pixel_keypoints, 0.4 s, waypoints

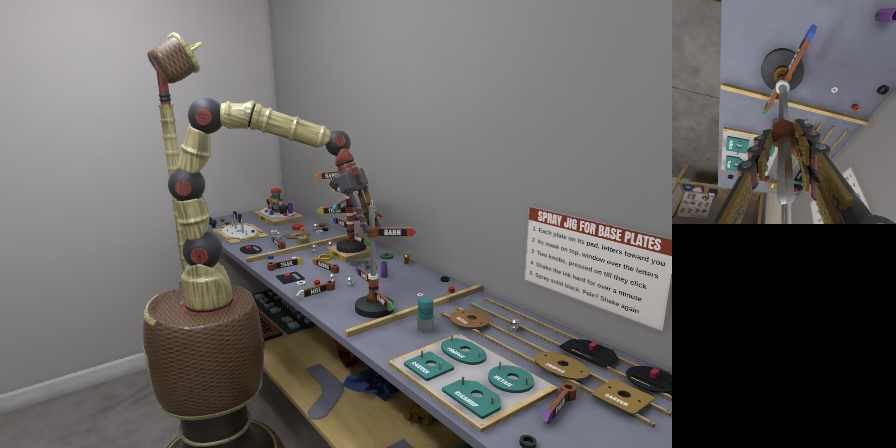R 105 2 1624, 36 93 1, 63 -25 74, 30. Base. Camera 761, -5 -96 -28

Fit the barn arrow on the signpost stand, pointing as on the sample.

R520486515529540518536535513 B500500500
